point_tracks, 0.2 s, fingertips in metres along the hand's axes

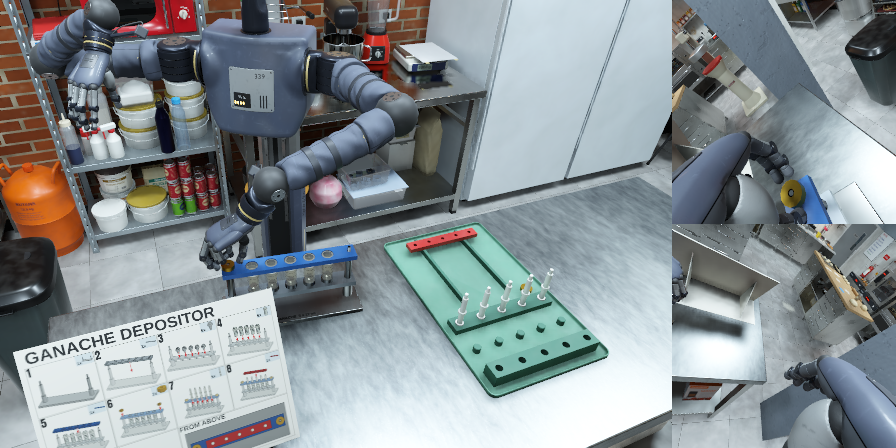R -539 -257 1165, -2 80 60, -18 59 -79, 96, tips 15 -12 123, 21 106 124, 4 106 125, -13 107 122, -28 104 102. L -239 82 1100, -3 79 61, 96 -14 23, 35, tips 18 -21 124, 24 -71 125, 7 -71 125, -10 -42 57, -22 -41 52. Base. Camera 914, 2 -80 -60
0: (90.0, 62.1, 1.092)
1: (117.1, 103.1, 1.211)
2: (90.0, 123.9, 1.119)
3 thumb: (0.015, -0.012, 0.123)
4 index: (0.021, 0.106, 0.124)
5 middle: (0.004, 0.106, 0.125)
6 ring: (-0.013, 0.107, 0.122)
7 little: (-0.028, 0.104, 0.102)
10: (220.4, 216.8, 1.027)
11: (239.0, 258.5, 1.106)
12: (213.8, 262.4, 1.094)
13 thumb: (0.018, -0.021, 0.124)
14 index: (0.024, -0.071, 0.125)
15 middle: (0.007, -0.071, 0.125)
16 ring: (-0.010, -0.042, 0.057)
17 little: (-0.022, -0.041, 0.052)
base: (0.000, 0.000, 0.000)

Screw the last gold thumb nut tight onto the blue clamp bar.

0: (89.8, 62.2, 1.092)
1: (116.8, 103.1, 1.211)
2: (89.8, 123.9, 1.119)
10: (219.1, 208.1, 1.014)
11: (239.7, 250.7, 1.094)
12: (210.8, 255.1, 1.080)
13 thumb: (0.017, -0.018, 0.124)
14 index: (0.024, -0.075, 0.125)
15 middle: (0.007, -0.075, 0.125)
16 ring: (-0.010, -0.040, 0.062)
17 little: (-0.022, -0.040, 0.056)
